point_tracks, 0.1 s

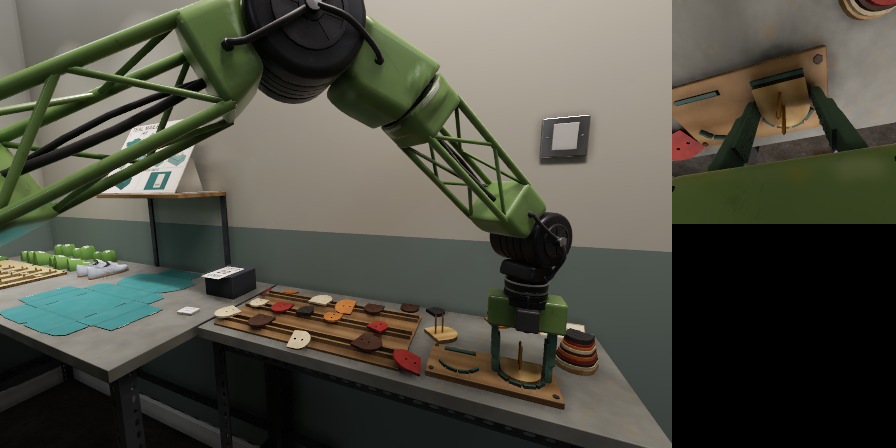R 326 260 532, 2 99 13, 90 4 -43, 67. Base. Camera 357, -2 -99 -14
0: (523.3, 305.3, 0.517)
1: (491.3, 364.1, 0.551)
2: (548.8, 376.4, 0.514)
base: (0.000, 0.000, 0.000)

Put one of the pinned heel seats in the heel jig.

0: (524.1, 293.5, 0.514)
1: (489.3, 352.9, 0.550)
2: (552.8, 365.6, 0.509)
